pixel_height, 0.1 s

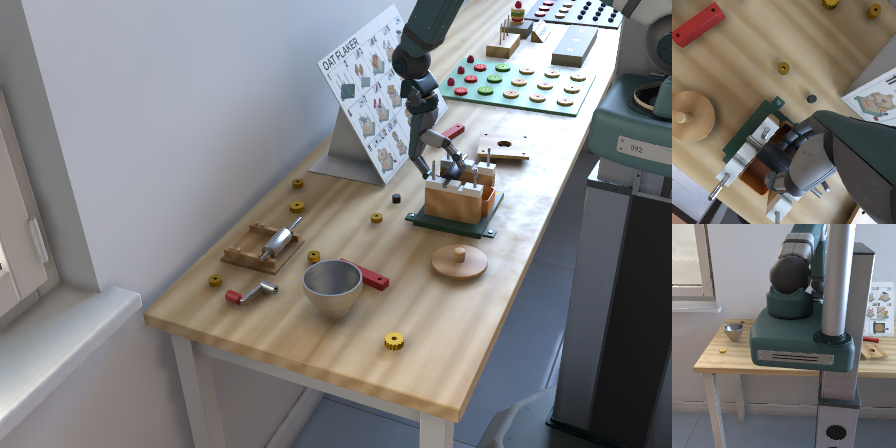R 196 761 1343, 70 58 -42, -53 81 23, 36, tips 15 21 124, 21 72 125, 4 72 125. Base. Camera 849, -3 54 84, 100 5 0

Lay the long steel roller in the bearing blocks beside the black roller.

R442161109500498500504t500498500i500502500m500502500 B500500500
